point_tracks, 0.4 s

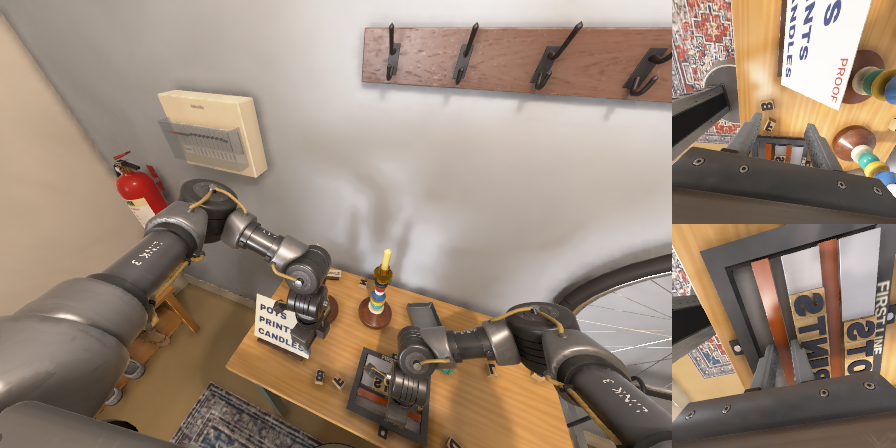R 160 511 644, 0 76 65, 36 -60 71, 20. L -61 321 639, 1 76 65, 49 -57 66, 60. Base. Camera 828, 0 -76 -65
0: (399.7, 392.8, 0.566)
1: (390.5, 413.5, 0.629)
2: (393.2, 396.6, 0.658)
10: (310.0, 316.8, 0.561)
11: (320.9, 325.4, 0.665)
12: (305.0, 351.2, 0.613)
base: (0.000, 0.000, 0.000)

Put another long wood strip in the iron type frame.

0: (398.5, 393.1, 0.553)
1: (390.1, 409.7, 0.623)
2: (391.5, 401.1, 0.638)
10: (310.0, 316.7, 0.561)
11: (320.9, 325.4, 0.665)
12: (305.0, 351.2, 0.613)
